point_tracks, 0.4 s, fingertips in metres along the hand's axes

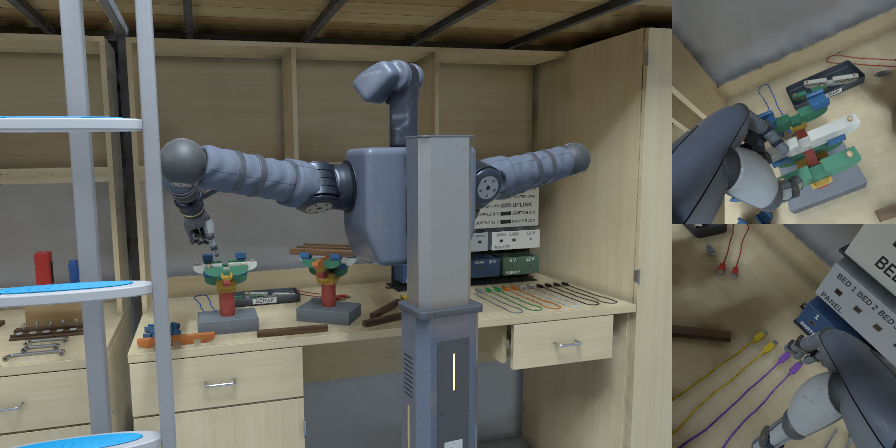R 358 111 1800, -11 99 -13, -59 4 81, 96, tips 15 -12 123, 21 106 124, 4 106 125, -13 107 122, -28 104 102. L -336 73 1518, 31 93 22, 28 13 -95, 16, tips 15 -25 124, 15 -69 126, 6 -43 73, -10 -40 66, -22 -40 59. Base. Camera 478, -2 -99 -11
0: (446.7, 220.9, 1.815)
1: (457.2, 256.9, 1.753)
2: (430.9, 256.6, 1.847)
3 thumb: (0.015, -0.012, 0.123)
4 index: (0.021, 0.106, 0.124)
5 middle: (0.004, 0.106, 0.125)
6 ring: (-0.013, 0.107, 0.122)
7 little: (-0.028, 0.104, 0.102)
10: (198.4, 209.0, 1.491)
11: (214.5, 250.4, 1.501)
12: (213.6, 248.1, 1.535)
13 thumb: (0.015, -0.025, 0.124)
14 index: (0.015, -0.069, 0.126)
15 middle: (0.006, -0.043, 0.073)
16 ring: (-0.010, -0.040, 0.066)
17 little: (-0.022, -0.040, 0.059)
base: (0.000, 0.000, 0.000)

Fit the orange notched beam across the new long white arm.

0: (446.7, 220.9, 1.815)
1: (457.2, 256.9, 1.753)
2: (430.9, 256.6, 1.846)
10: (189.3, 203.5, 1.472)
11: (202.1, 246.3, 1.483)
12: (201.7, 244.8, 1.507)
13 thumb: (0.015, -0.034, 0.123)
14 index: (0.016, -0.059, 0.124)
15 middle: (0.006, -0.043, 0.070)
16 ring: (-0.010, -0.040, 0.063)
17 little: (-0.022, -0.039, 0.057)
